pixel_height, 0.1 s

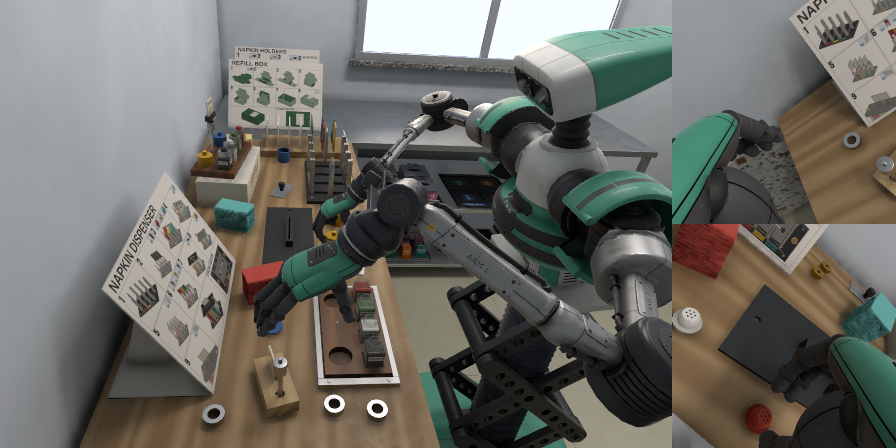R 37 700 1045, 0 100 0, -100 0 -8, 33, tips 15 23 124, 24 71 126, 6 70 125, -10 40 66, -21 39 60. L -10 448 470, 0 100 0, 100 0 8, 96, tips 15 12 123, 21 -106 124, 4 -106 125, -13 -107 122, -28 -104 102. Base. Camera 751, 4 53 85, 100 -7 0

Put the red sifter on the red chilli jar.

R331240040500500500499t500501500i500499500m500499500r500500500l500500499 L306315303
